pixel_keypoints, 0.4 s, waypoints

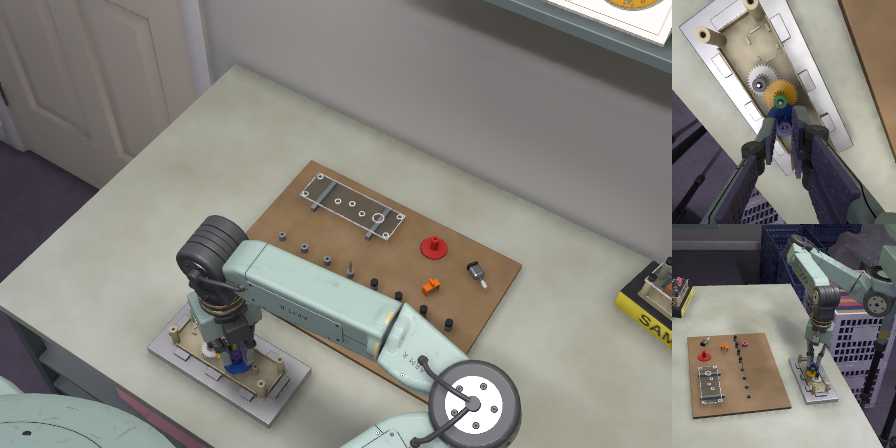R -147 184 1214, 1 61 79, 89 -36 27, 16. Base. Camera 1148, 1 -61 -80

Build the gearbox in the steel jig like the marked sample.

R399593488396670489419654489 B500500500
